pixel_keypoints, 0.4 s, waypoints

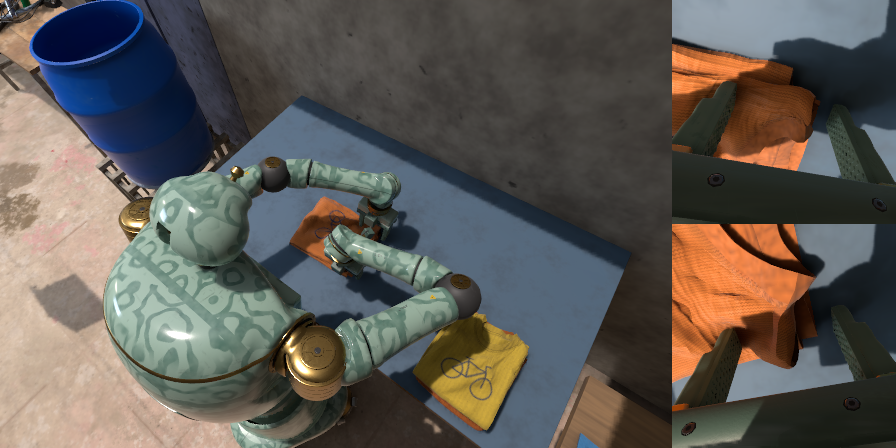R 33 129 1091, 8 39 92, 80 52 -29, 71. L 115 17 1152, -4 54 84, 80 53 -29, 71. Base. Camera 1020, -8 -52 -85

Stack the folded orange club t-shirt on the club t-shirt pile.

R505543505499552502517571508 L537472506541513508524496502 B500500500
